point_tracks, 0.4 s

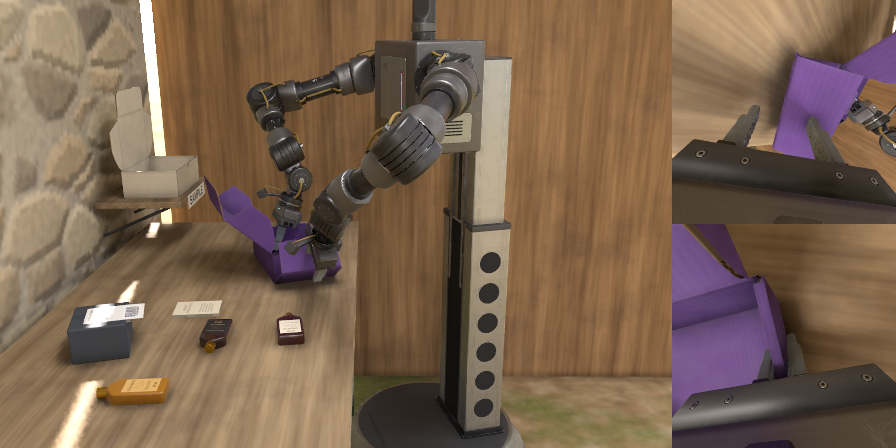R -178 61 1912, -34 93 15, -31 -26 92, 10. L -54 96 1604, -21 52 83, -26 -85 46, 66. Base. Camera 617, -2 -96 -28
0: (287.4, 205.7, 1.894)
1: (275.0, 245.7, 1.898)
2: (272.8, 242.7, 1.926)
10: (322.5, 238.1, 1.504)
11: (308.8, 247.3, 1.624)
12: (317.2, 278.2, 1.584)
base: (0.000, 0.000, 0.000)

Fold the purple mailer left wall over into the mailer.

0: (288.4, 209.3, 1.896)
1: (274.1, 248.5, 1.900)
2: (272.0, 245.6, 1.926)
10: (322.9, 252.5, 1.509)
11: (306.9, 246.7, 1.633)
12: (315.4, 287.7, 1.602)
